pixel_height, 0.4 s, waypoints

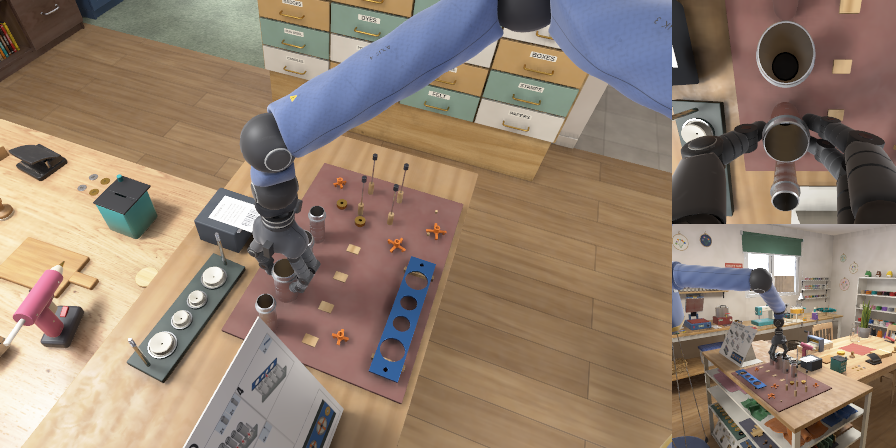R -93 822 536, -1 100 0, 90 1 -43, 42, tips 0 -32 176, 15 32 178, -15 32 178. Base. Camera 909, 2 77 63, 100 -2 0

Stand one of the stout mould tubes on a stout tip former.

R283271092501500500483t500520494i500484496m500485496 B500501500
